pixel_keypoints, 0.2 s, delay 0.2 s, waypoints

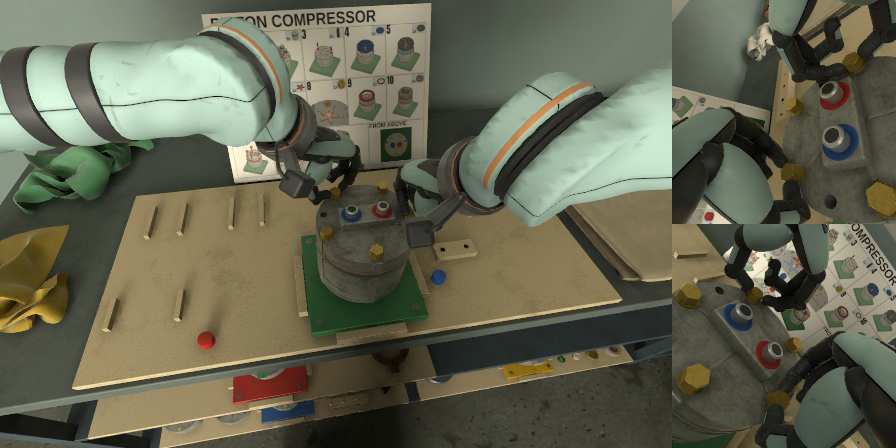R 91 -2 382, 1 63 78, -28 -74 61, 6, tips 15 25 90, 15 50 92, 6 36 60. L -3 -40 413, -1 63 78, -74 52 -43, 6, tips 14 -26 91, 15 -52 92, 5 -36 61. Base. Head -1 37. Camera 460, 0 -63 -78

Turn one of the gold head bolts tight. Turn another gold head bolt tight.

R596376498578504508567488494t500508498i501494498m500500497 L497333495493462497501448498t501497499i500503499m500500499 B501499500
